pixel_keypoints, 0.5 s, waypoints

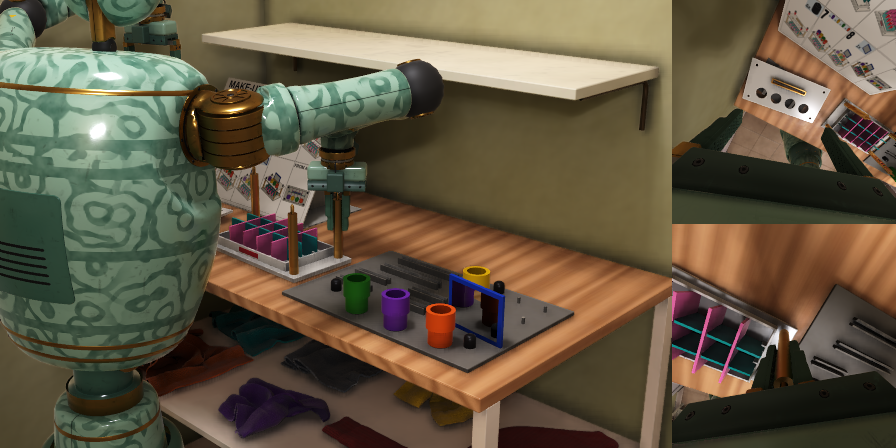R 4 -1 1838, 1 94 33, 99 3 -10, 18. L -401 -326 2066, 1 95 33, 88 14 -44, 110. Base. Camera 685, -1 -94 -33

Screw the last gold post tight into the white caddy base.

R500410500499494506502502493 L314196500 B500500500
